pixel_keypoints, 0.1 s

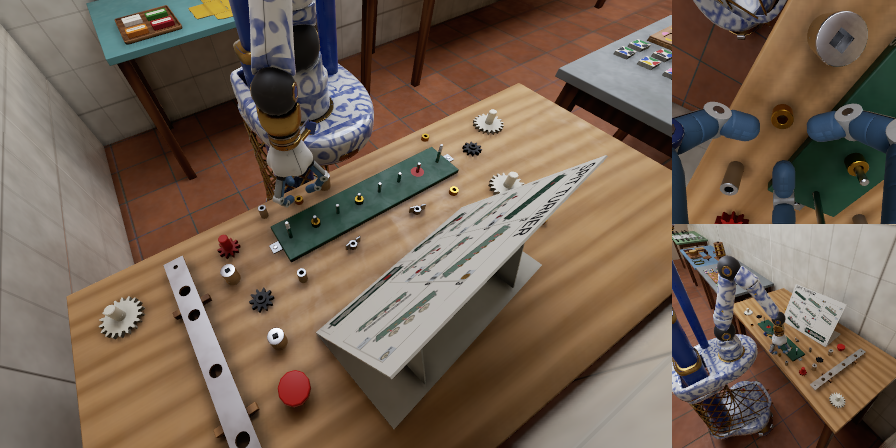R -87 -72 720, 5 57 82, 56 67 -49, 39, tips 0 -28 132, 23 13 132, -24 14 133. Base. Camera 1423, -5 -57 -82

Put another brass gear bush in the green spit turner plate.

R452400521456447516466469520t500500500i500500500m501499500 B500500500
